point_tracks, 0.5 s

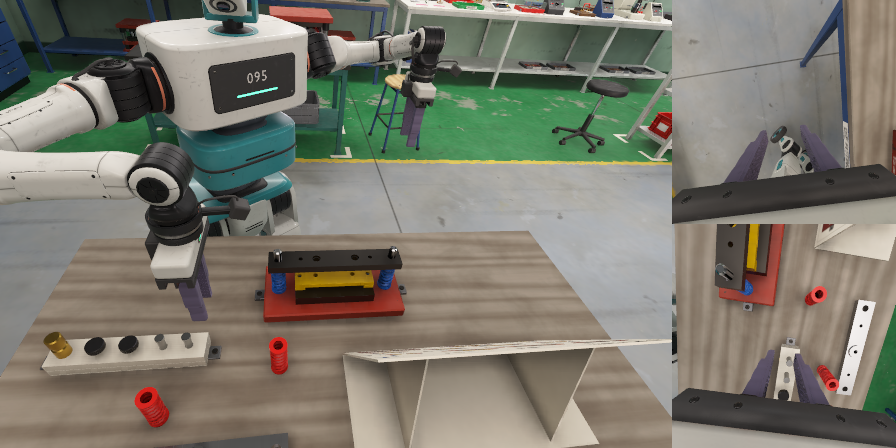R -229 134 595, -7 75 66, 11 66 -74, 36. L 212 -257 1030, -8 75 65, 10 66 -75, 60. Base. Camera 643, 7 -75 -66
0: (185.6, 252.6, 0.516)
1: (203.2, 288.4, 0.616)
2: (197.4, 315.7, 0.574)
10: (416.2, 95.2, 0.951)
11: (410.5, 142.3, 1.000)
12: (403.5, 129.5, 1.060)
base: (0.000, 0.000, 0.000)

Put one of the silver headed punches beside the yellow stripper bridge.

0: (162.3, 278.2, 0.522)
1: (183.2, 309.7, 0.621)
2: (176.0, 338.2, 0.580)
10: (416.1, 95.3, 0.952)
11: (410.5, 142.4, 1.000)
12: (403.5, 129.5, 1.060)
